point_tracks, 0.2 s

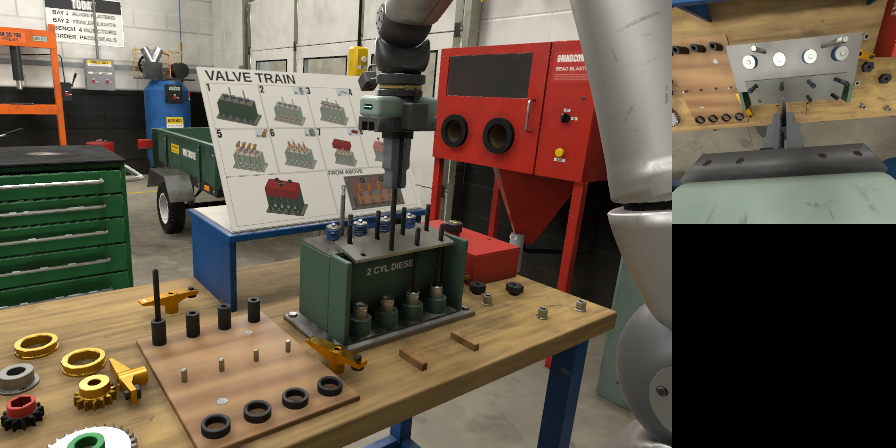R 88 -66 747, -3 97 25, 83 -12 55, 7. Base. Camera 366, 4 -97 -26
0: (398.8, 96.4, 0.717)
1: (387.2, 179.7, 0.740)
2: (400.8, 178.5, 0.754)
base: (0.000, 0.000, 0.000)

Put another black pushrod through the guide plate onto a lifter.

0: (398.5, 99.6, 0.718)
1: (388.7, 182.5, 0.743)
2: (398.9, 181.5, 0.754)
